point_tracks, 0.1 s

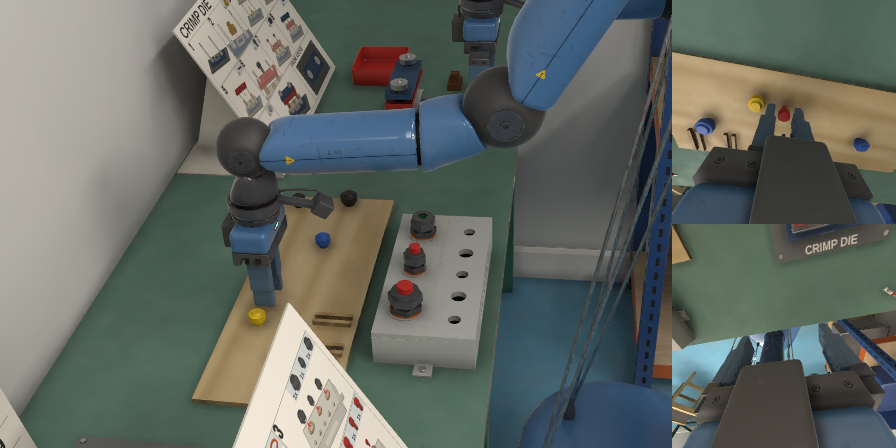R 235 -224 1609, 8 83 55, 21 -56 80, 94. L -93 89 1374, 9 83 56, 21 -56 80, 25. Base. Camera 857, -8 -83 -55
0: (481.5, 12.2, 1.542)
1: (478.4, 99.3, 1.563)
2: (484.9, 67.4, 1.654)
10: (255.7, 214.9, 1.307)
11: (271.4, 277.8, 1.392)
12: (262.6, 298.2, 1.356)
base: (0.000, 0.000, 0.000)

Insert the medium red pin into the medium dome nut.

0: (481.4, 12.2, 1.542)
1: (478.4, 99.3, 1.563)
2: (484.8, 67.4, 1.654)
10: (255.6, 214.9, 1.307)
11: (269.0, 283.3, 1.382)
12: (265.0, 292.4, 1.366)
